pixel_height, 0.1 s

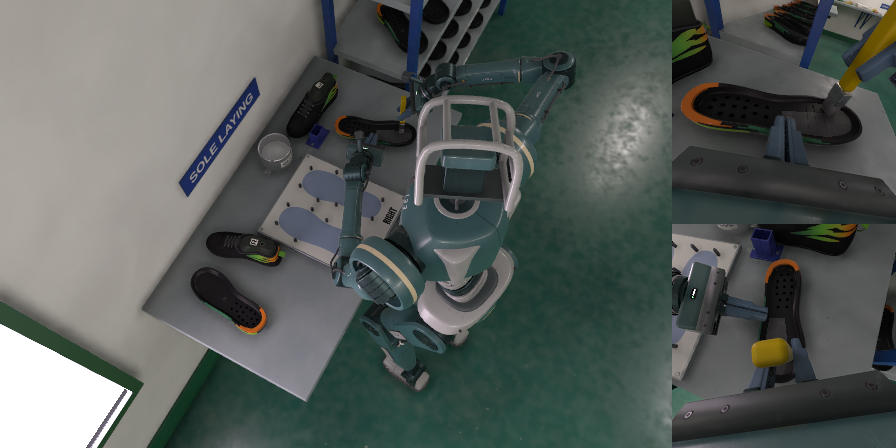R 105 1610 1133, -58 82 0, -1 -1 100, 21. L 16 1681 1093, 26 44 86, 95 1 -30, 2. Base. Camera 1715, -5 90 43, 100 6 0

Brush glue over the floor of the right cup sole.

R407117103500500498479 L372138027498500500504
